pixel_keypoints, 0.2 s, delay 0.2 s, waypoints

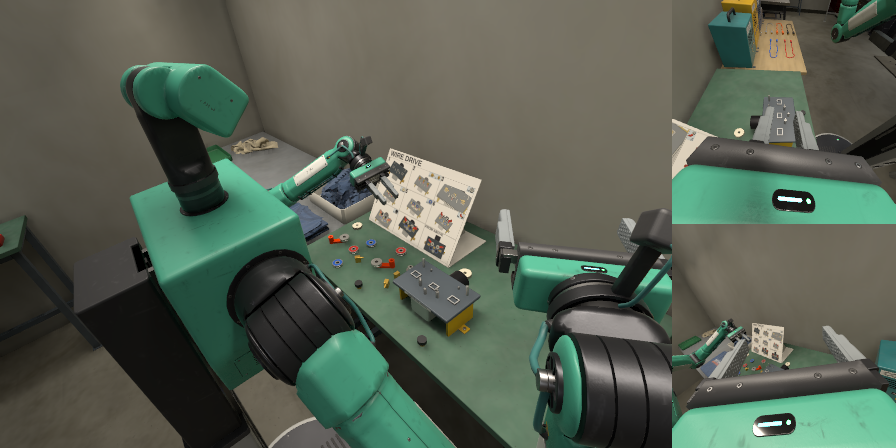R 254 3 405, 31 -53 79, 95 9 -31, 110. L 148 -76 1017, 52 72 -46, -86 47 -23, 30. Base. Camera 851, -18 -81 -56

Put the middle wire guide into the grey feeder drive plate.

R751613501662494500794511500 L531454538546506561560494563 B500499500
